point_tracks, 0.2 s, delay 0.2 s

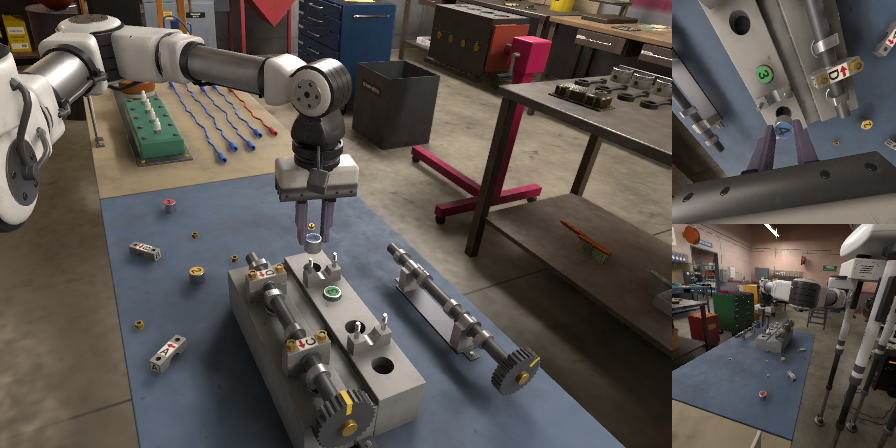R -34 16 728, -7 85 53, -96 9 -26, 24. Base. Camera 530, 6 -85 -52
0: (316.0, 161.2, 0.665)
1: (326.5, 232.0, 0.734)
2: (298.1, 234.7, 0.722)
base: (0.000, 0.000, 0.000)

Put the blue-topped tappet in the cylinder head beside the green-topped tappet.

0: (315.9, 164.1, 0.665)
1: (319.0, 235.1, 0.731)
2: (306.3, 236.5, 0.726)
